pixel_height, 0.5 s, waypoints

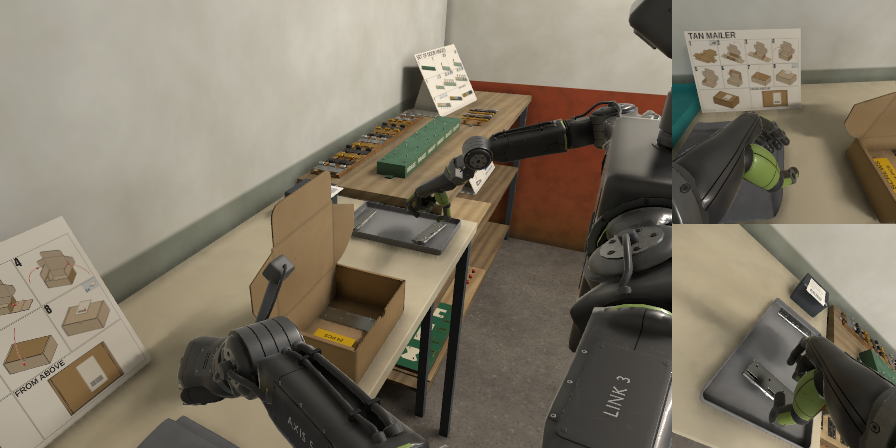R 230 591 1200, 0 100 0, -88 0 47, 28, tips 16 18 107, 16 77 107, 6 43 74, -10 40 66, -21 39 59. L -143 480 525, 14 82 55, 97 -1 -24, 36, tips 15 -21 124, 21 -72 126, 4 -73 125, -12 -73 121, -27 -75 110. Base. Camera 638, -1 44 90, 100 2 0

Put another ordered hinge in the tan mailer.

R428225029500513500501t500499500i499501500m500500500r500500500l500500500 L234372158t500499500i500500500m500499500r500500500l500500500 B500500500
